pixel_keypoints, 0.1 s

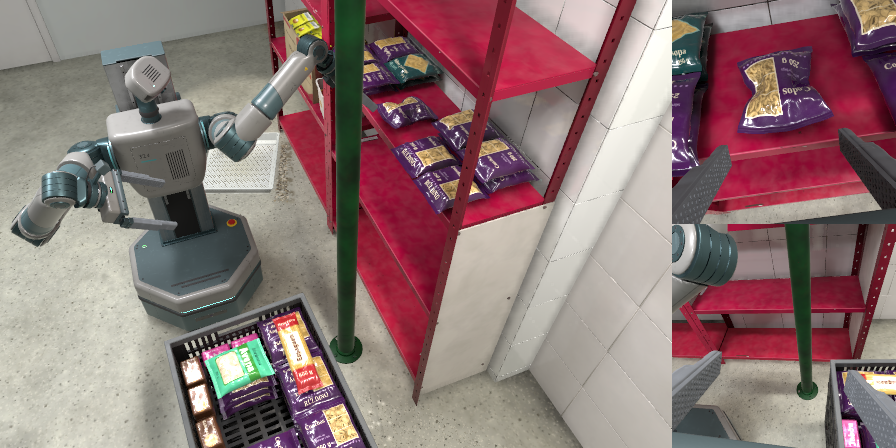R -445 -52 1373, 68 10 73, 37 81 -45, 128. L 93 -404 1673, 62 34 71, 36 68 -64, 112. Camera 1499, -1 -69 -73

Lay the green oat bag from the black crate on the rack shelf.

R285460500323436500336503500 L503282503534331499519296503
